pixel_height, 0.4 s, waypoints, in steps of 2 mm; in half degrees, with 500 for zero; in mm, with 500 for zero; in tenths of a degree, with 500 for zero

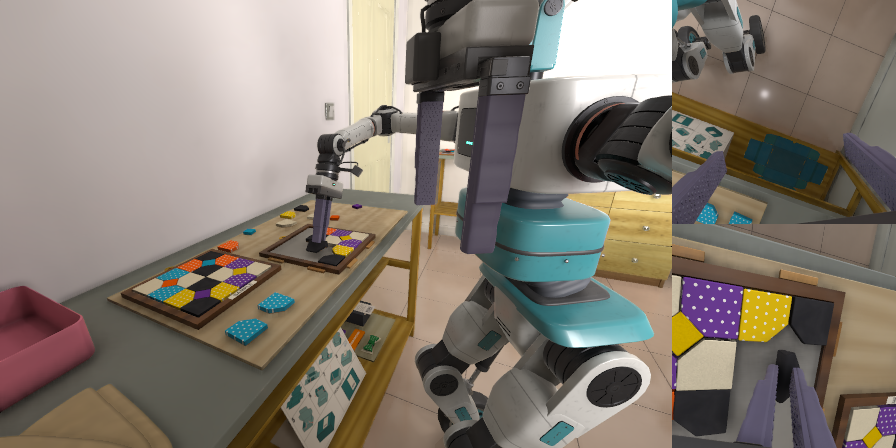R -59 322 767, -16 93 -32, -43 -36 -83, 14. L 110 99 294, 0 100 0, 3 0 -100, 128. Base. Camera 1180, -1 34 94, 100 4 0

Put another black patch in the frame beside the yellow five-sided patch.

R319242420523501488499 L445210541 B500500500
